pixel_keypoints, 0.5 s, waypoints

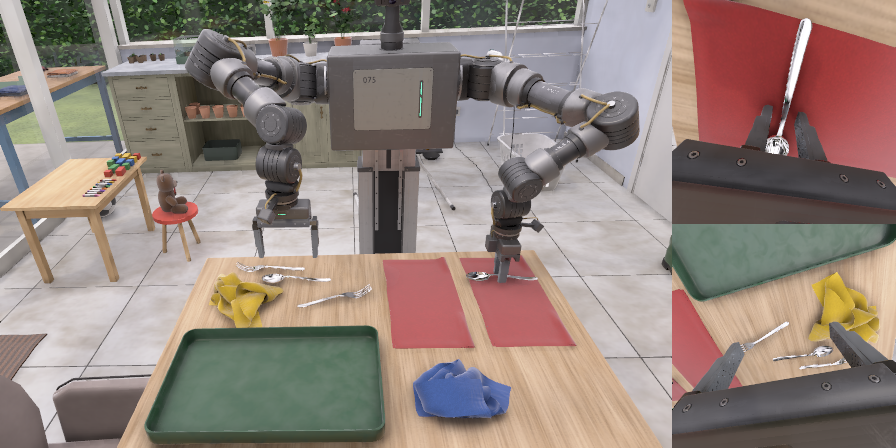R -107 61 1067, 4 88 48, -100 1 7, 110. L 434 132 1262, 4 88 48, -2 48 -88, 30. Base. Camera 756, -4 -88 -48

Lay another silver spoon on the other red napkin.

R447465509479534513425537504 L669501490665569490660553491
